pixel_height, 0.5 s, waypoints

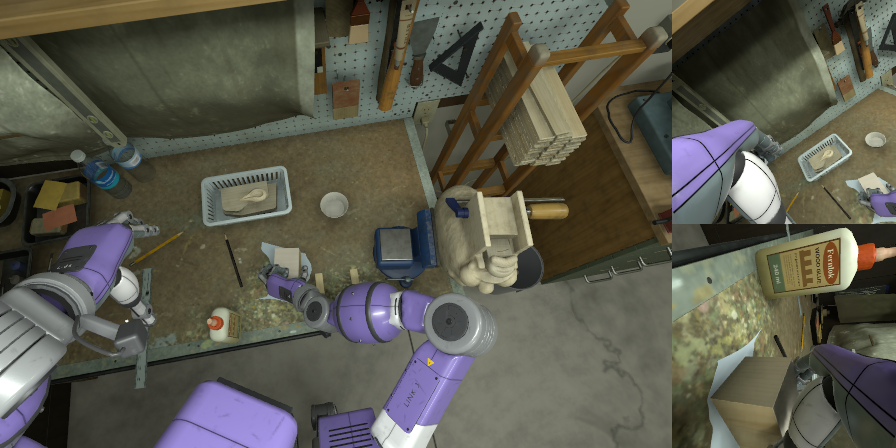R -139 932 215, -2 69 73, -100 0 -2, 77, tips 15 1 125, 24 93 126, 6 92 126, -10 42 59. L -248 459 104, 0 100 0, 18 0 -98, 96, tips 15 12 123, 21 -106 124, 4 -106 125, -13 -107 122. Camera 983, -1 94 35, 100 1 0

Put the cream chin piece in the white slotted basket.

R286269051500500500501t500499500i500500500m500501500r500498507
